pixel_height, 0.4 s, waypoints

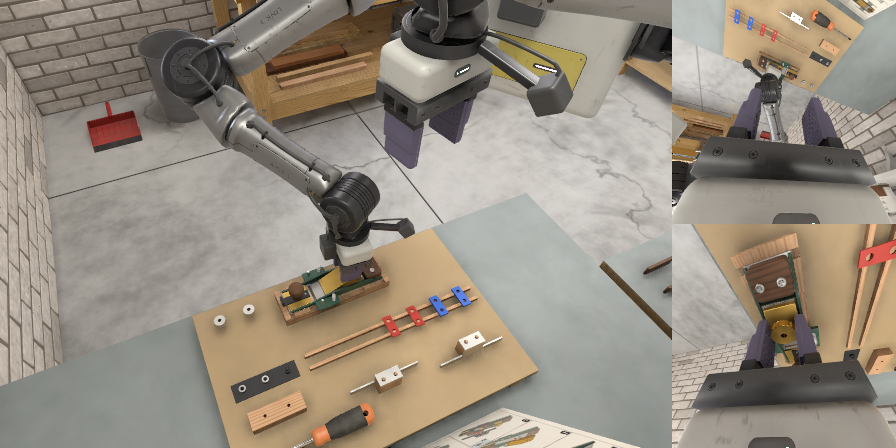R 23 718 508, -1 100 0, 32 0 -95, 28. L 90 306 375, 0 100 0, -79 0 -61, 52. Base. Camera 808, 0 76 65, 100 0 0

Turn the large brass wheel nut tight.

R347266088499612500488 L424135502 B500500500
